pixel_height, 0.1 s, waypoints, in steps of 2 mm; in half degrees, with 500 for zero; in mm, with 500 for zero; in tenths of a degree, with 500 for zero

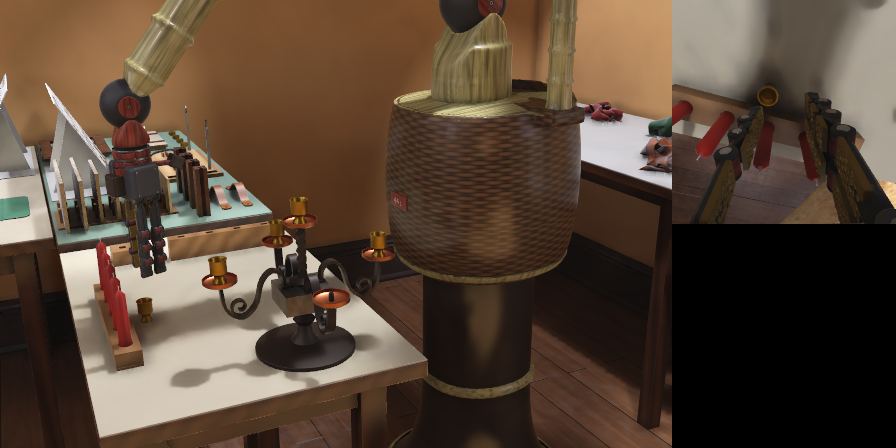R -353 492 1285, 1 100 0, 65 -1 -76, 44. Base. Camera 1378, -1 32 95, 100 3 0

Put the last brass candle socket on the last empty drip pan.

R142276424501508501500 B501500500
